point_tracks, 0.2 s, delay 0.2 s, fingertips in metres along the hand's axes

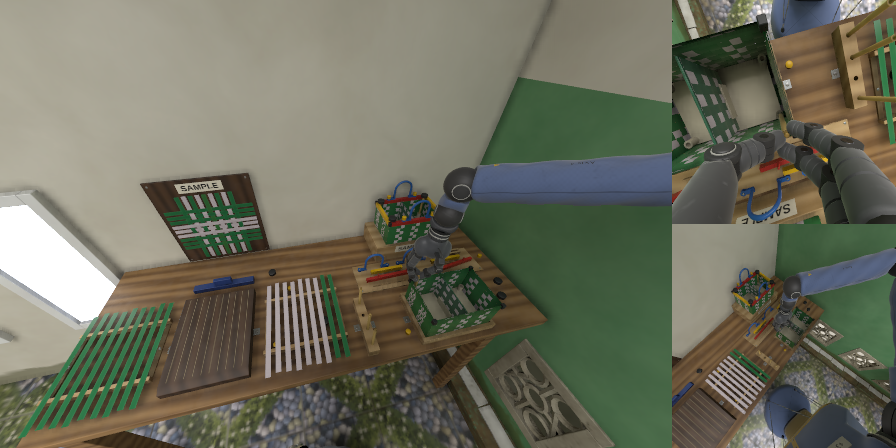R 297 179 797, -9 79 60, -99 -15 6, 0, tips 0 -9 175, 15 12 178, -15 2 174. Base. Camera 826, 0 -76 -65
0: (430.0, 248.9, 0.725)
1: (421.2, 273.7, 0.797)
2: (415.6, 272.8, 0.798)
3 thumb: (0.000, -0.009, 0.175)
4 index: (0.015, 0.012, 0.178)
5 middle: (-0.015, 0.002, 0.174)
base: (0.000, 0.000, 0.000)

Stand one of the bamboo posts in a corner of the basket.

0: (429.6, 250.3, 0.728)
1: (420.9, 274.9, 0.800)
2: (415.3, 273.9, 0.801)
3 thumb: (0.000, 0.004, 0.169)
4 index: (0.015, -0.009, 0.168)
5 middle: (-0.015, -0.003, 0.171)
